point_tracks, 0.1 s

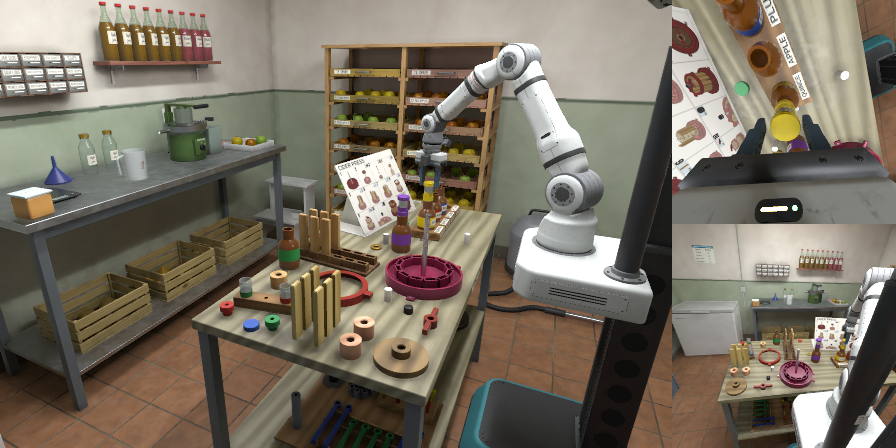R 353 -154 1640, 0 93 36, 69 26 -68, 52. Base. Camera 647, 0 -93 -35
0: (430.6, 150.9, 1.597)
1: (420.3, 180.6, 1.664)
2: (436.2, 184.3, 1.615)
base: (0.000, 0.000, 0.000)

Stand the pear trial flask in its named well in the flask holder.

0: (430.8, 148.5, 1.594)
1: (420.5, 178.3, 1.661)
2: (436.3, 182.0, 1.612)
